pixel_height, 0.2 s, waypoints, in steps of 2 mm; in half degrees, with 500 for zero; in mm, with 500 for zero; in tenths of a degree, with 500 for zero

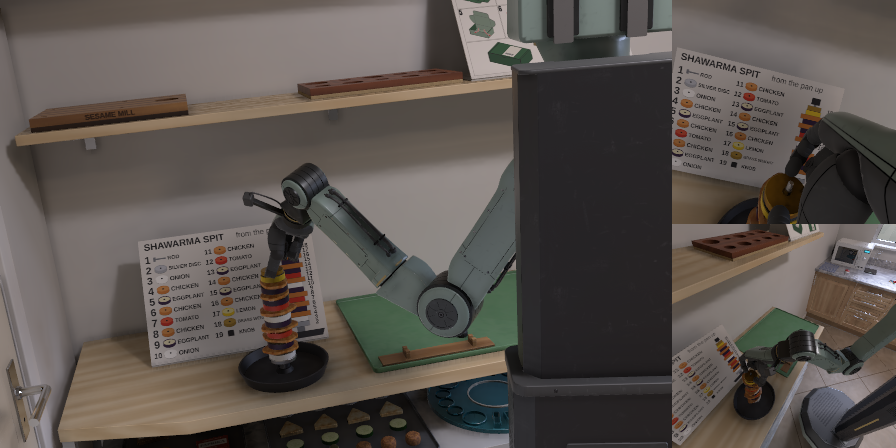R -184 501 1422, -36 93 1, 2 0 100, 23, tips 22 28 129, 23 85 132, 8 55 75, -14 51 67. Base. Camera 1617, -3 28 96, 100 9 0

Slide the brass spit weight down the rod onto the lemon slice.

R270270559500500500501t500499500i500501500m500500500r500500500 B500500500
